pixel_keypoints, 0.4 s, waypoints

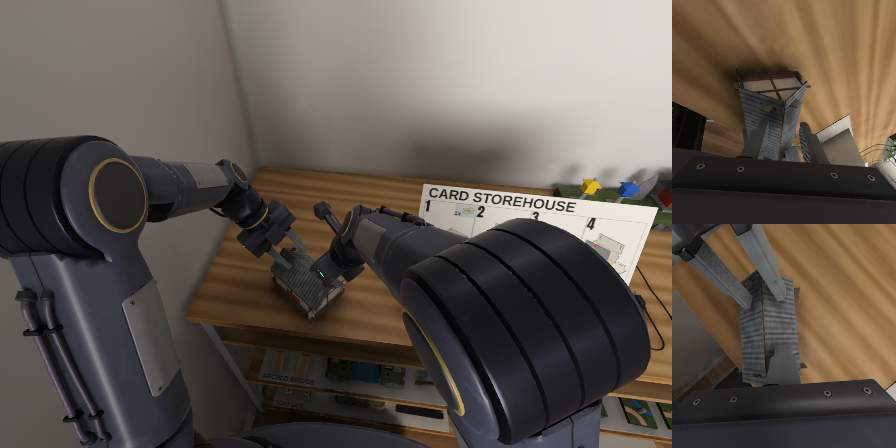R -20 102 671, -32 40 86, 69 -52 50, 0. L -94 69 692, 49 63 60, 65 -72 22, 39. Base. Camera 654, 0 -69 -72

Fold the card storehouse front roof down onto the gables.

R509542499486573499493565499 L423496505467530505447563503 B500500500
